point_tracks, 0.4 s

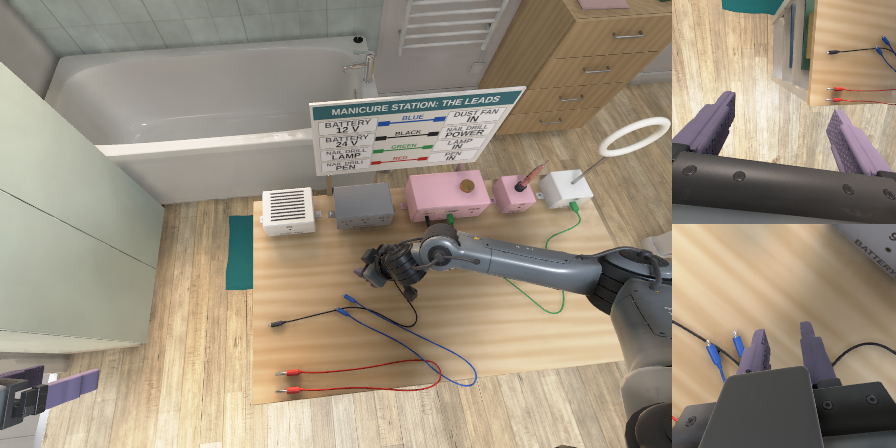R 75 113 822, -33 15 93, 58 -74 33, 34. L -410 230 457, 21 17 96, 98 -4 -20, 94. Base. Head -19 66. Camera 1727, 0 -41 -91
0: (384.6, 264.3, 0.710)
1: (357.5, 273.5, 0.813)
2: (368.6, 257.6, 0.831)
10: (-57.3, 412.8, 0.342)
11: (90.1, 380.8, 0.446)
12: (28.7, 375.8, 0.469)
base: (0.000, 0.000, 0.000)
head: (-0.334, 1.151)

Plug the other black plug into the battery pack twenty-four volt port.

0: (346.9, 282.8, 0.693)
1: (324.6, 298.6, 0.787)
2: (329.5, 278.3, 0.808)
10: (-57.4, 413.0, 0.342)
11: (90.0, 380.9, 0.446)
12: (28.8, 375.9, 0.469)
